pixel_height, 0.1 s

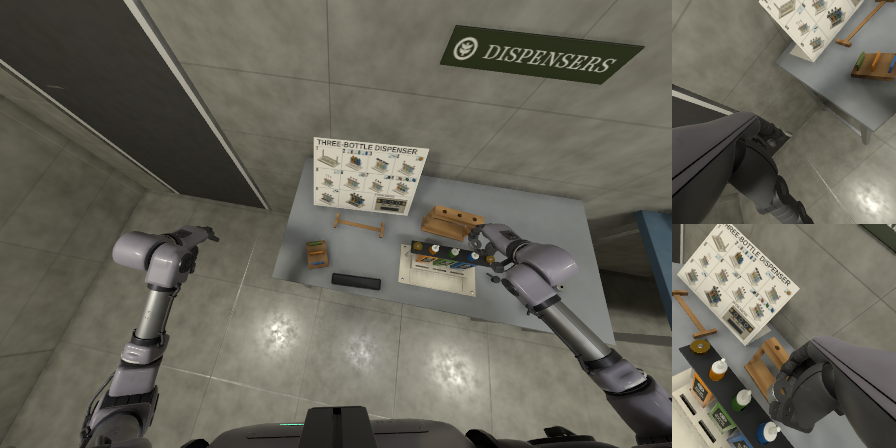R 445 687 197, 0 100 0, -9 0 100, 26, tips 15 28 124, 22 68 125, 5 68 125, -12 43 56, -28 40 50. L -410 677 166, -22 95 -23, -24 -28 -93, 96, tips 15 12 123, 26 -105 124, 5 -106 125, -16 -106 122, -40 -102 103. Base. Camera 916, 0 93 36, 100 0 0

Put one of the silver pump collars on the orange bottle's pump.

R457243229500491500485t503525491i499487496m500487495r500500500l500499500 L202252240
